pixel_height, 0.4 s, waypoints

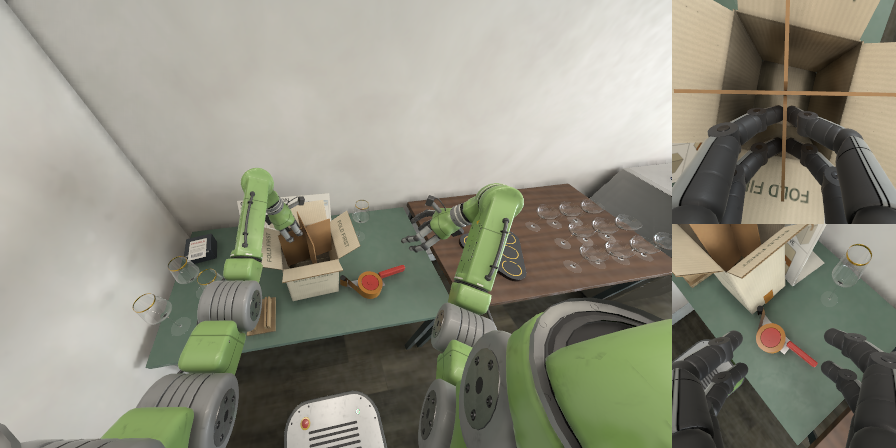R 251 558 460, -50 82 29, 50 -1 86, 78, tips 18 -47 147, 18 47 147, -18 47 147, -18 -47 147. L -146 612 504, 25 96 11, 41 -1 -91, 0, tips 18 7 146, 18 -6 146, -18 -6 147, -18 7 146. Base. Head -10 48. Camera 948, 0 74 67, 100 0 0

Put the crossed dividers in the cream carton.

R413233390500500500501t500500500i500500500m500500500r500500500 L297250222501523500500t500485492i500523487m500515493r500485493 B500500500
